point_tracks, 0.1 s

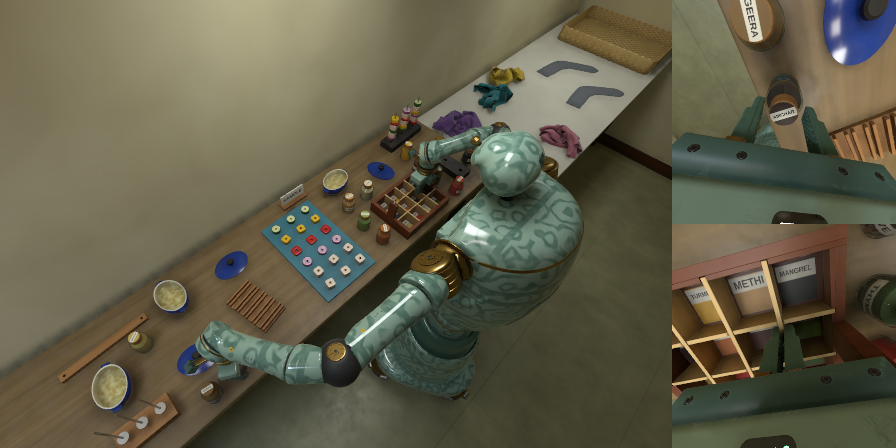R 328 -132 1388, -1 56 83, 72 -57 39, 4. L -274 390 966, -2 59 81, -23 -79 57, 48. Base. Camera 1958, 2 -58 -82
0: (424.3, 168.9, 1.289)
1: (415.8, 191.2, 1.383)
2: (419.6, 188.0, 1.393)
10: (225.5, 351.7, 0.869)
11: (235.0, 352.0, 0.985)
12: (236.6, 377.3, 0.946)
base: (0.000, 0.000, 0.000)

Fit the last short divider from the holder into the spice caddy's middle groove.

0: (424.1, 169.4, 1.290)
1: (415.9, 191.4, 1.386)
2: (419.1, 188.7, 1.394)
10: (225.4, 351.6, 0.869)
11: (234.9, 352.0, 0.986)
12: (236.5, 377.2, 0.947)
